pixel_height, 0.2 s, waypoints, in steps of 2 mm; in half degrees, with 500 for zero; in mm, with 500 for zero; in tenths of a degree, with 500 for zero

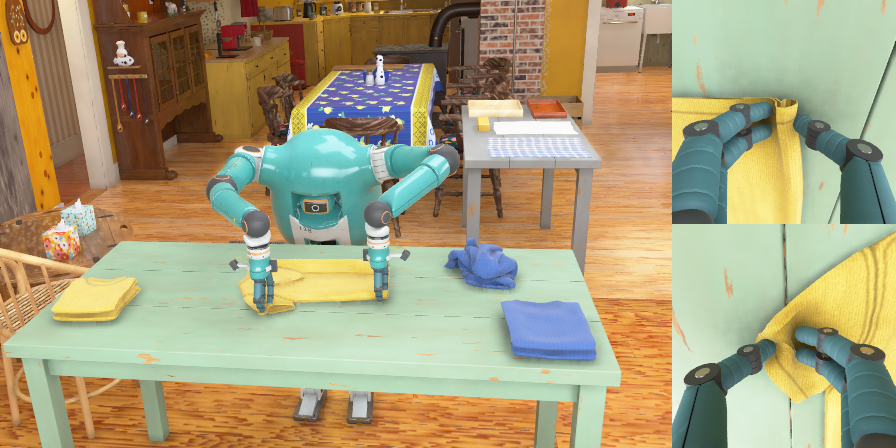R -233 865 1693, 0 100 0, 15 0 99, 18, tips 0 -17 142, 12 19 144, -12 19 145. L 83 865 1735, 1 100 3, -15 3 -99, 18, tips 0 17 143, 12 -19 145, -12 -19 145. Base. Camera 1661, -2 35 94, 100 4 0

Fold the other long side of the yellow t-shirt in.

R262305397500500500482t500513495i500489497m500489497 L379294397500500500482t500488496i500511498m500511498 B500500500
